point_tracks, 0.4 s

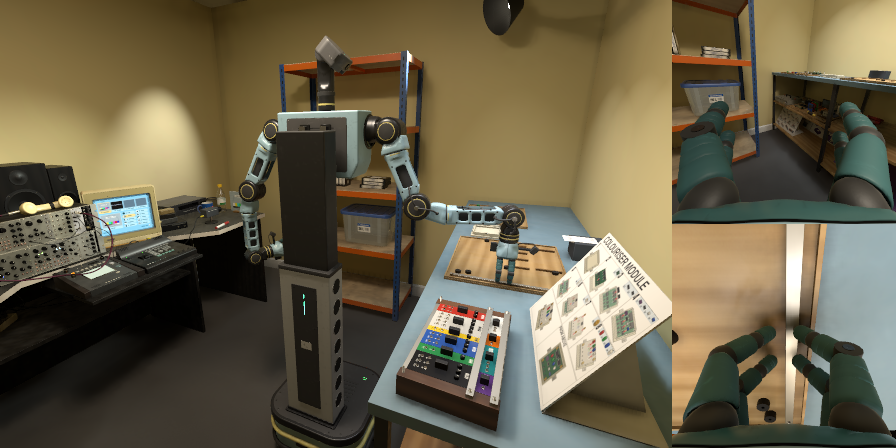R 582 186 1181, 1 96 28, -44 25 -86, 17, tips 19 -16 131, 19 18 131, -19 17 131, -19 -16 131. L -188 93 1652, 85 -25 46, 51 20 -84, 112, tips 19 66 131, 19 -66 131, -19 -66 131, -19 66 131. Base. Camera 1401, -2 -96 -28
0: (507.0, 243.9, 1.148)
1: (502.8, 274.5, 1.197)
2: (502.6, 278.6, 1.165)
3: (0.019, -0.016, 0.131)
4: (0.019, 0.018, 0.131)
5: (-0.019, 0.017, 0.131)
6: (-0.019, -0.016, 0.131)
10: (273.1, 249.2, 1.598)
11: (302.0, 245.6, 1.597)
12: (290.8, 238.9, 1.708)
13: (0.019, 0.066, 0.131)
14: (0.019, -0.066, 0.131)
15: (-0.019, -0.066, 0.131)
16: (-0.019, 0.066, 0.131)
base: (0.000, 0.000, 0.000)

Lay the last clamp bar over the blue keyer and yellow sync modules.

0: (506.9, 243.9, 1.151)
1: (502.7, 274.4, 1.199)
2: (502.5, 278.2, 1.170)
4: (0.019, 0.014, 0.131)
5: (-0.019, 0.014, 0.131)
10: (273.2, 249.2, 1.598)
11: (302.1, 245.6, 1.597)
12: (290.9, 238.9, 1.708)
